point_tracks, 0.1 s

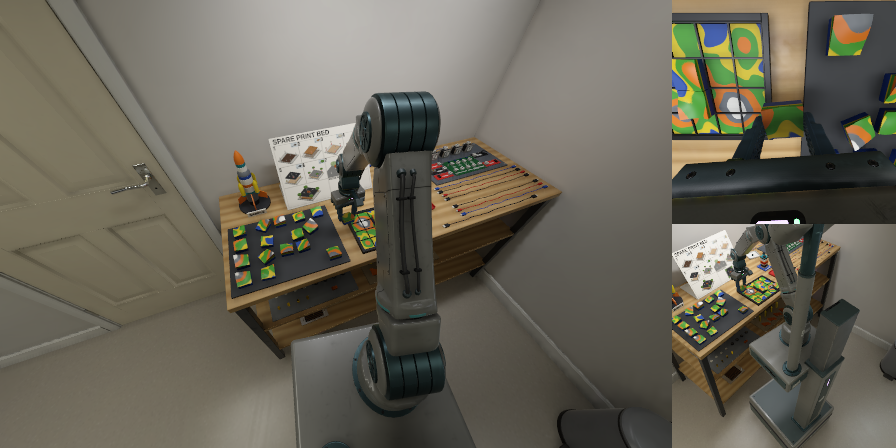R 41 -32 845, 0 66 76, -91 31 -27, 44. Base. Camera 715, 0 -66 -75
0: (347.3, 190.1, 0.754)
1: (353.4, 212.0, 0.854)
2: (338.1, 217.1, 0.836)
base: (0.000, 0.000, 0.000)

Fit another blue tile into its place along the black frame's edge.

0: (361.3, 183.6, 0.786)
1: (364.7, 205.9, 0.884)
2: (352.2, 209.6, 0.870)
